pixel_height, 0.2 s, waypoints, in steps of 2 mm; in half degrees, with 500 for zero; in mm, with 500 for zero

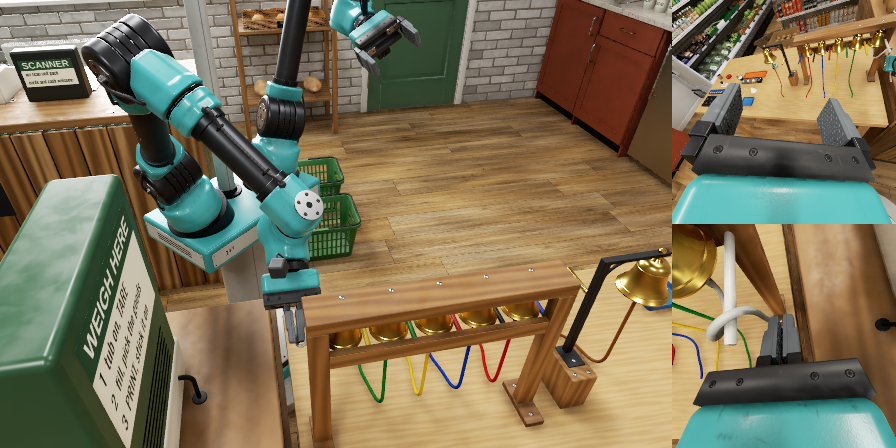R -70 607 507, 13 58 -80, -99 -1 -17, 4. L 118 294 988, 47 20 -86, -81 48 -33, 94. Camera 1619, -1 60 80, 100 1 0

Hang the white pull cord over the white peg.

R296336503500500500520 L393051663
